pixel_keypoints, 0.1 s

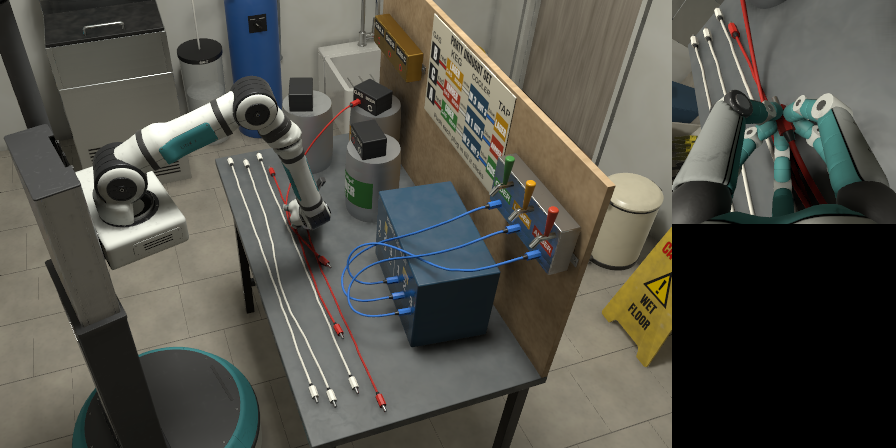R -111 -45 2130, -21 -7 97, 16 98 11, 16, tips 0 -16 143, 13 -5 142, 11 11 143, -11 12 143, -14 -5 142. Base. Camera 1452, 0 -74 -68

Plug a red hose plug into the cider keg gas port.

R470472495462466496463475495t500522485i472510476m478476474r522475474l529510476 B500500500
